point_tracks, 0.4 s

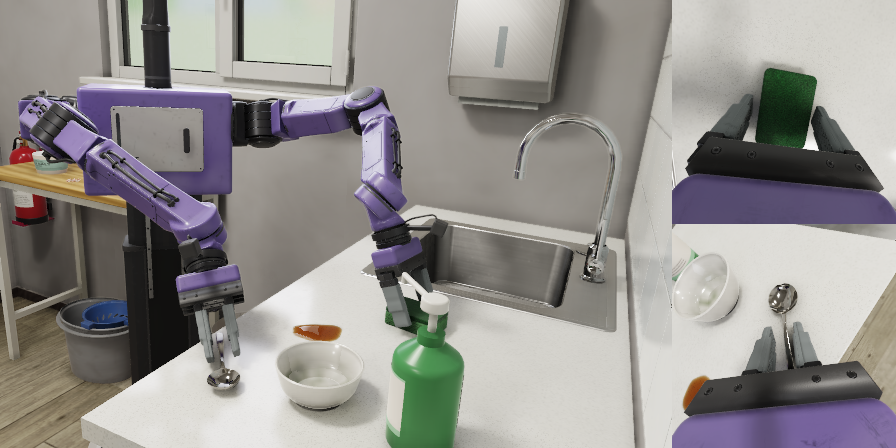R -168 185 800, 28 85 -44, -96 19 -23, 27. L 139 153 954, 29 96 3, -59 21 -78, 83. Camera 1348, 5 -96 -29
0: (207.3, 275.8, 0.853)
1: (237.1, 344.6, 0.805)
2: (205.1, 352.5, 0.795)
10: (394.1, 244.7, 0.951)
11: (399.5, 319.7, 0.914)
12: (427.4, 300.4, 0.994)

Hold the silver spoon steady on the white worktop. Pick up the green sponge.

0: (207.4, 275.9, 0.853)
1: (228.2, 347.0, 0.802)
2: (214.5, 350.3, 0.797)
10: (394.2, 245.4, 0.951)
11: (406.6, 315.5, 0.934)
12: (421.2, 305.4, 0.975)
